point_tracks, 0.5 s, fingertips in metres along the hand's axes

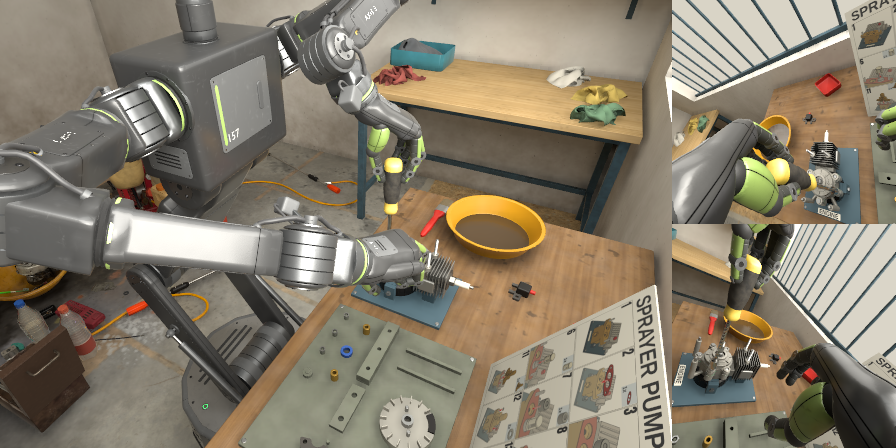R 85 81 656, 21 57 80, 83 -53 16, 47, tips 15 16 124, 24 78 126, 6 78 126, -10 40 66, -21 39 60. L 97 -83 720, 3 80 61, -99 9 -8, 23, tips 15 -27 124, 22 -63 126, 4 -66 126, -13 -57 122, -28 -59 109. Base. Camera 1476, -2 -80 -60
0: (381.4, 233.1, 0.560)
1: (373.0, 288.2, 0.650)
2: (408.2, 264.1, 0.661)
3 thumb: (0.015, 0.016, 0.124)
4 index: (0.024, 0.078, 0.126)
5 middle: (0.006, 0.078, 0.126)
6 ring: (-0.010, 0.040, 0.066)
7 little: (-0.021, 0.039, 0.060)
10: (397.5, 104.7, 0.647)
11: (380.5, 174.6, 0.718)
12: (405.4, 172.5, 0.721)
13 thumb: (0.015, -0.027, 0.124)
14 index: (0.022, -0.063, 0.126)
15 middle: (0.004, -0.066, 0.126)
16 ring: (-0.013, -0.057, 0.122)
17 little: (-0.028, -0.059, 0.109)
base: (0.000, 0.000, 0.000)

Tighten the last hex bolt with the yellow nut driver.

0: (381.3, 233.2, 0.560)
1: (372.9, 288.3, 0.650)
2: (408.2, 264.1, 0.661)
4 index: (0.024, 0.078, 0.125)
10: (396.7, 105.0, 0.645)
11: (384.2, 174.6, 0.717)
12: (400.3, 173.2, 0.719)
13 thumb: (0.016, -0.043, 0.119)
14 index: (0.021, -0.050, 0.122)
15 middle: (0.004, -0.058, 0.123)
